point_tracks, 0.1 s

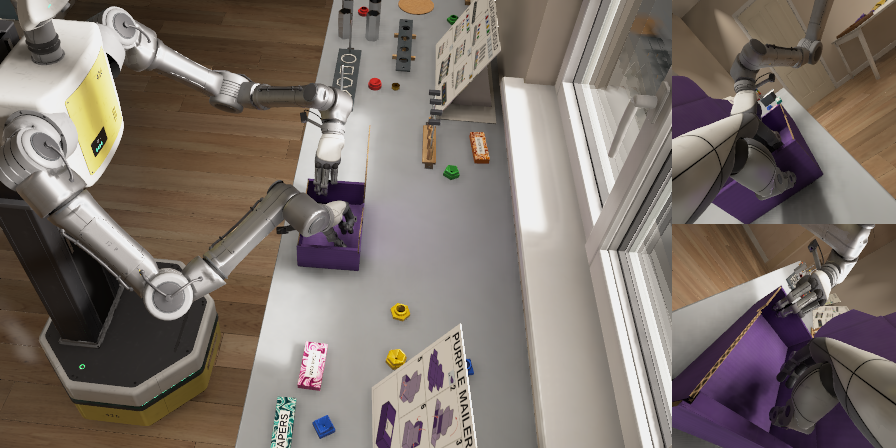R 21 34 1623, 39 65 66, 21 -75 62, 36, tips 14 25 134, 26 77 135, 6 77 135, -11 43 72. L -37 -97 1738, -5 86 50, 8 -50 86, 8, tips 17 -39 134, 25 -63 135, 7 -62 136, -11 -45 64. Base. Camera 2056, 2 -67 -74
0: (324.4, 204.9, 1.544)
1: (340.9, 244.9, 1.605)
2: (345.4, 228.0, 1.640)
3: (0.014, 0.025, 0.134)
4: (0.026, 0.077, 0.135)
5: (0.006, 0.077, 0.135)
6: (-0.011, 0.043, 0.072)
10: (323.2, 146.9, 1.678)
11: (322.0, 185.3, 1.750)
12: (321.0, 189.9, 1.726)
13: (0.017, -0.039, 0.134)
14: (0.025, -0.063, 0.135)
15: (0.007, -0.062, 0.136)
16: (-0.011, -0.045, 0.064)
base: (0.000, 0.000, 0.000)

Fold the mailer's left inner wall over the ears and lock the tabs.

0: (316.6, 191.0, 1.511)
1: (332.7, 235.4, 1.567)
2: (339.2, 213.0, 1.613)
3: (0.012, 0.015, 0.134)
4: (0.026, 0.088, 0.135)
5: (0.006, 0.088, 0.135)
10: (322.6, 146.1, 1.673)
11: (321.5, 184.4, 1.747)
12: (320.5, 189.4, 1.721)
13: (0.017, -0.038, 0.134)
14: (0.025, -0.065, 0.135)
15: (0.007, -0.063, 0.136)
16: (-0.011, -0.045, 0.065)
